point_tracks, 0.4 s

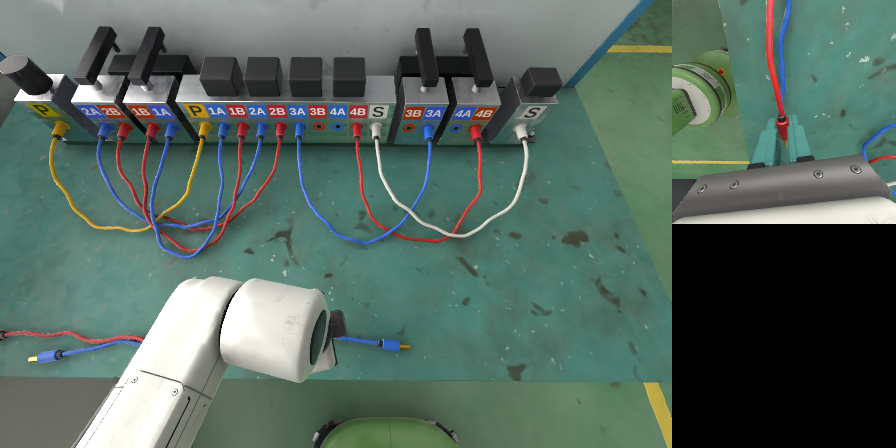R -22 175 455, 12 37 92, -21 -90 39, 15. Base. Head 0 67. Camera 542, 0 -39 -92
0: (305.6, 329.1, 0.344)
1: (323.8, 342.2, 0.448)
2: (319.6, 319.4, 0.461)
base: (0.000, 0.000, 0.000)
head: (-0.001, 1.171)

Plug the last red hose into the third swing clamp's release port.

0: (340.3, 267.6, 0.358)
1: (349.0, 286.9, 0.467)
2: (342.8, 276.3, 0.474)
